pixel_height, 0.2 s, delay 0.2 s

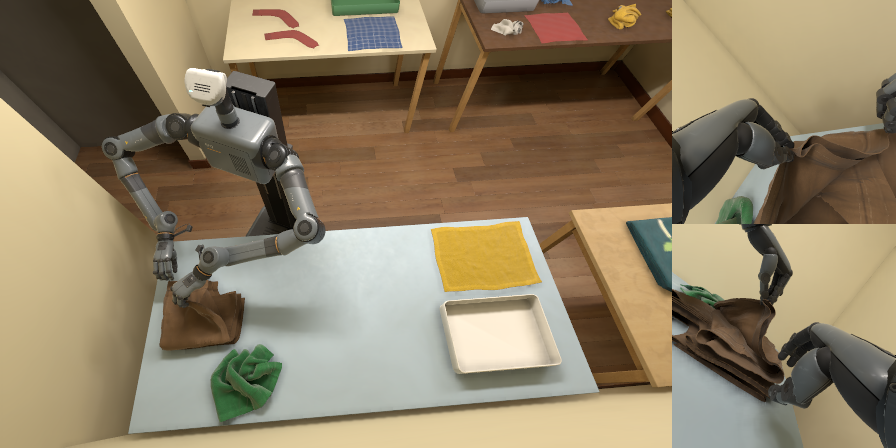R -678 1257 438, 6 76 -65, 8 -65 -76, 41, tips 17 18 123, 26 76 124, 6 76 125, -15 76 121. L -568 1170 310, -32 90 -31, 65 44 62, 0, tips 16 -37 125, 24 -51 125, 6 -50 125, -13 -48 121. Base. Camera 1329, 0 88 47, 100 0 0

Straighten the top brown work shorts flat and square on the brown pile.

R171272072500500500501t500500500i500500500m500500500r500500500 L178302155508498491501t502483495i499510496m500505498r500501500 B500500500
